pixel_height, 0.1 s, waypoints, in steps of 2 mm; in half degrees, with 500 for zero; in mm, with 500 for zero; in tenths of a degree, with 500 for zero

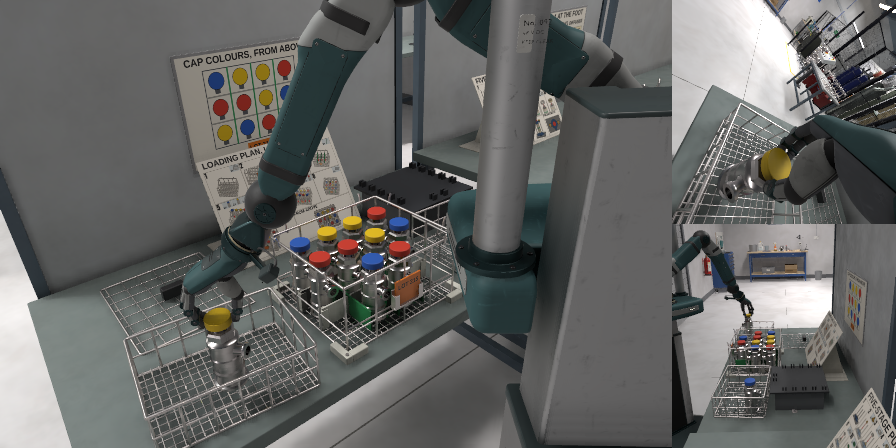R -228 505 653, -1 99 15, -100 0 -8, 37, tips 15 20 124, 24 73 126, 6 70 125. Base. Camera 1443, -3 46 89, 100 6 0

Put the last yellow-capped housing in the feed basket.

R209283502500500500485t502522495i498487497m500492497 B500500500
